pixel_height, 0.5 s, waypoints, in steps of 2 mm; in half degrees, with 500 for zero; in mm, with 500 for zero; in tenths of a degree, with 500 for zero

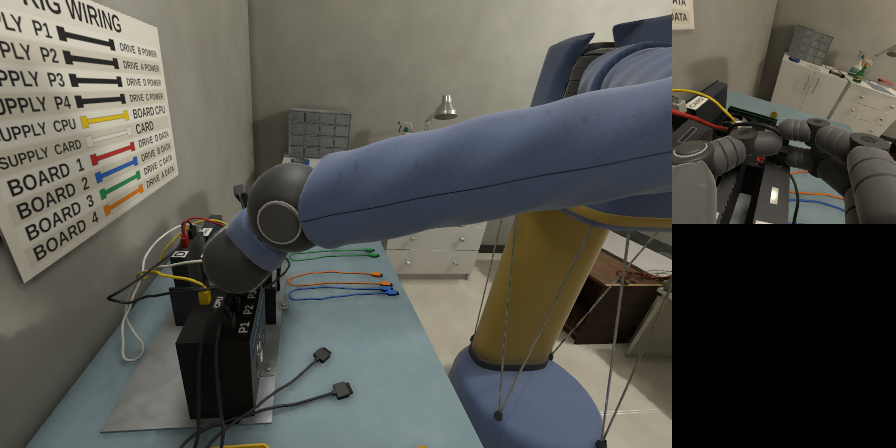R -118 259 545, -8 29 95, 96 -23 15, 0, tips 0 -13 159, 15 4 160, -15 10 161. Base. Camera 1231, 3 41 91, 100 -7 0

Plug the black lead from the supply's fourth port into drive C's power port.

R267227485501501501500t500512493i500491495m500489494 B500500500
